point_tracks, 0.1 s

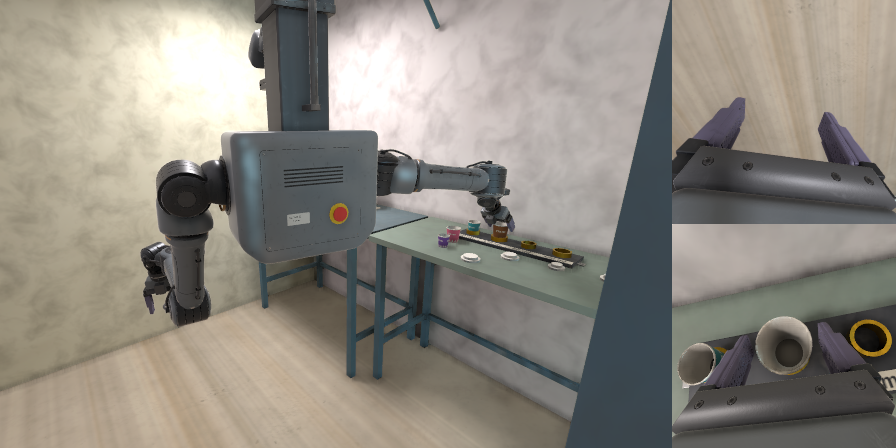R 707 6 1460, 56 54 62, 62 22 -75, 83. L -602 296 1221, 3 93 36, 96 -12 25, 94. Base. Camera 1299, -1 -96 -28
0: (492.4, 208.4, 1.385)
1: (488.6, 221.7, 1.498)
2: (512.3, 227.0, 1.421)
10: (159.8, 276.3, 1.178)
11: (184.0, 302.7, 1.235)
12: (149.6, 308.5, 1.207)
base: (0.000, 0.000, 0.000)

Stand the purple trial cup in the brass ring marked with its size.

0: (491.0, 206.9, 1.379)
1: (487.3, 220.4, 1.493)
2: (511.1, 225.7, 1.416)
